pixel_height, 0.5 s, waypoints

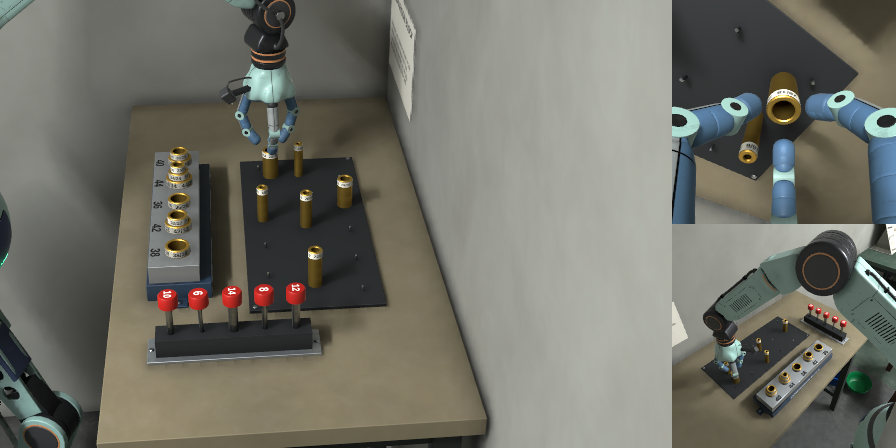R -107 954 1762, 0 100 0, -19 0 98, 37, tips 0 -27 147, 23 13 146, -23 13 146. Base. Camera 1028, 1 54 84, 100 -1 0

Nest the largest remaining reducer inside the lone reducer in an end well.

R269149054500500500487t500509500i495497500m506497500
